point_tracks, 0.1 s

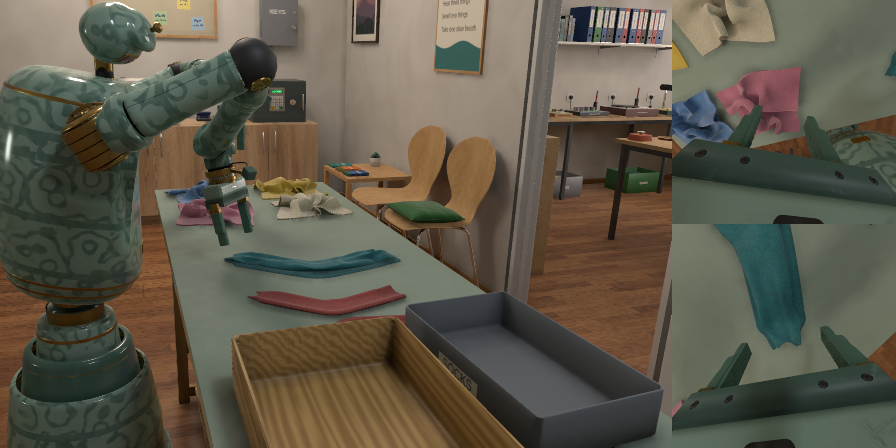R -227 22 1372, 20 96 19, -36 25 -90, 97. L -271 -208 1638, -2 96 28, -20 27 -94, 60. Base. Camera 469, 2 -96 -28
0: (222.7, 181.3, 1.349)
1: (247.8, 225.9, 1.424)
2: (221.7, 239.9, 1.319)
10: (234.1, 101.5, 1.604)
11: (230.1, 148.6, 1.601)
12: (240.4, 144.1, 1.676)
base: (0.000, 0.000, 0.000)

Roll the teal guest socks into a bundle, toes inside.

0: (224.2, 190.5, 1.355)
1: (248.7, 234.5, 1.431)
2: (222.8, 248.9, 1.326)
10: (234.3, 101.6, 1.604)
11: (230.3, 148.7, 1.600)
12: (240.5, 144.2, 1.675)
